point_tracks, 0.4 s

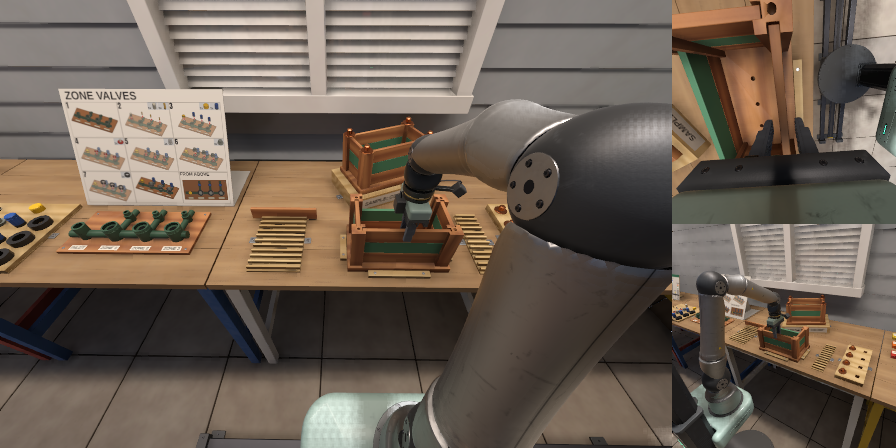R 184 20 656, 0 71 70, -1 70 -71, 30. Base. Camera 1446, 0 -71 -71
0: (415.6, 194.7, 0.571)
1: (403.5, 224.0, 0.674)
2: (407.0, 237.8, 0.638)
base: (0.000, 0.000, 0.000)

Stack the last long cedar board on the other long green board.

0: (394.7, 172.2, 0.559)
1: (385.6, 205.5, 0.661)
2: (388.2, 218.6, 0.626)
